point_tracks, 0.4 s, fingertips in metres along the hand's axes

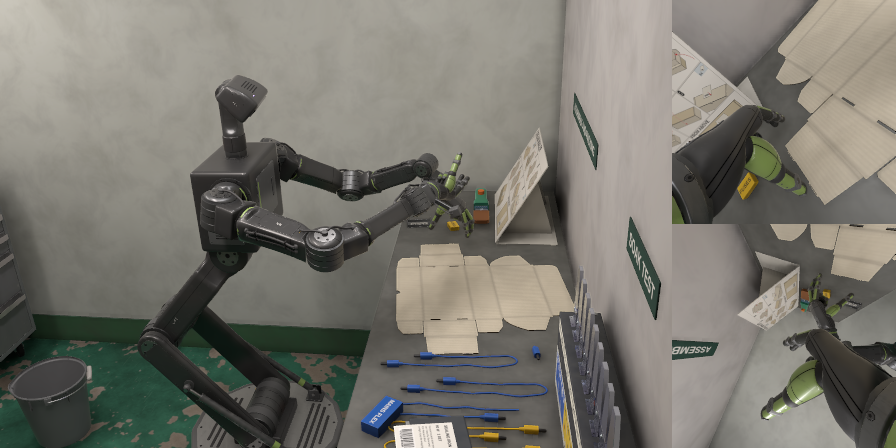R 351 -157 1935, 53 -80 28, 27 48 84, 96, tips 15 -12 123, 24 105 124, 6 106 125, -10 40 66, -21 39 60. L 363 18 2209, -6 90 43, -95 -18 23, 96, tips 15 12 123, 24 -105 124, 6 -106 125, -9 -40 67, -21 -39 60. Base. Camera 992, -7 -91 -40
0: (439.3, 200.8, 1.901)
1: (457.9, 155.4, 1.887)
2: (462.7, 178.1, 1.984)
3 thumb: (0.015, -0.012, 0.123)
4 index: (0.024, 0.105, 0.124)
5 middle: (0.006, 0.106, 0.125)
6 ring: (-0.010, 0.040, 0.066)
7 little: (-0.021, 0.039, 0.060)
10: (454.0, 194.3, 2.157)
11: (430.9, 225.5, 2.223)
12: (467.0, 232.1, 2.196)
13 thumb: (0.015, 0.012, 0.123)
14 index: (0.024, -0.105, 0.124)
15 middle: (0.006, -0.106, 0.125)
16 ring: (-0.009, -0.040, 0.067)
17 little: (-0.021, -0.039, 0.060)
base: (0.000, 0.000, 0.000)

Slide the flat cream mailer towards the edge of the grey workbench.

0: (456.5, 234.2, 1.853)
1: (498.2, 232.6, 1.753)
2: (504.7, 224.3, 1.859)
4 index: (0.024, 0.106, 0.124)
5 middle: (0.005, 0.106, 0.125)
10: (454.0, 194.5, 2.157)
11: (430.9, 225.6, 2.223)
12: (467.0, 232.3, 2.196)
14 index: (0.024, -0.106, 0.124)
16 ring: (-0.009, -0.040, 0.066)
17 little: (-0.021, -0.040, 0.060)
